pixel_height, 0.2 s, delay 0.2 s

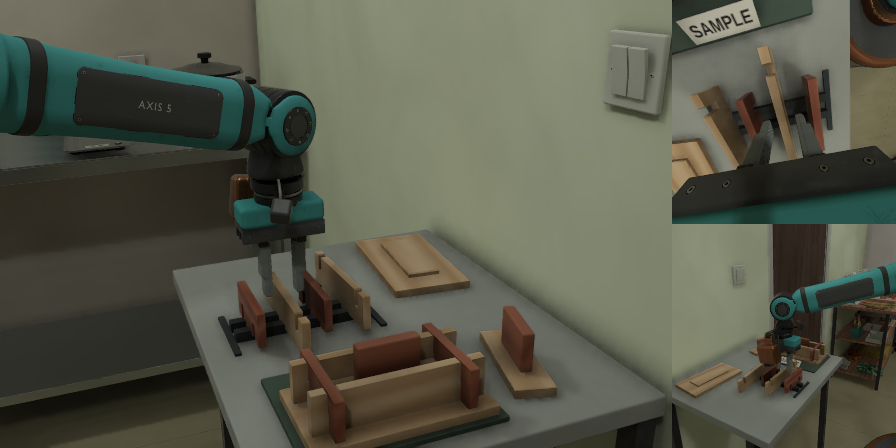R -83 405 874, 0 100 0, -94 0 -35, 32. Camera 473, -1 34 94, 100 3 0

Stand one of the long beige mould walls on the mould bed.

R283299043
